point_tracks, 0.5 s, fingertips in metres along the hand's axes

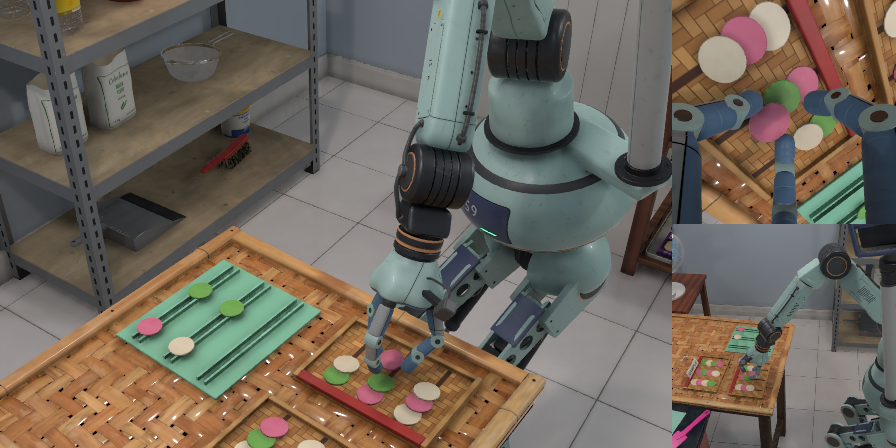R 67 175 1111, -22 93 30, -97 -23 1, 38, tips 0 -27 146, 23 13 146, -23 14 147. Base. Camera 853, 0 -81 -58
0: (408.9, 273.2, 1.075)
1: (407.9, 361.7, 1.111)
2: (365.1, 351.4, 1.112)
3 thumb: (0.000, -0.027, 0.146)
4 index: (0.023, 0.013, 0.146)
5 middle: (-0.023, 0.014, 0.147)
base: (0.000, 0.000, 0.000)

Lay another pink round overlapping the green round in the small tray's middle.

0: (408.2, 286.1, 1.087)
1: (406.7, 373.1, 1.123)
2: (365.4, 363.1, 1.123)
3 thumb: (0.000, -0.026, 0.146)
5 middle: (-0.023, 0.012, 0.147)
